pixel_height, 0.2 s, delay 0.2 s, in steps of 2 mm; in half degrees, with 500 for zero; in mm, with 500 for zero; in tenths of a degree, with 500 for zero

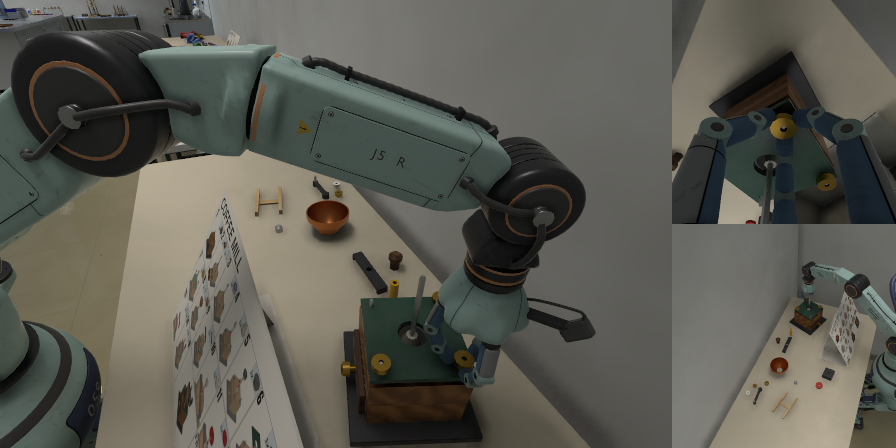R 162 400 263, 0 100 0, -86 0 -50, 19, tips 0 -18 147, 15 9 147, -14 9 147. Base. Camera 1303, 0 57 82, 100 1 0

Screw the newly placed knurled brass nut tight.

R462358452500487500512t500494500i505503500m494503500 B500500500
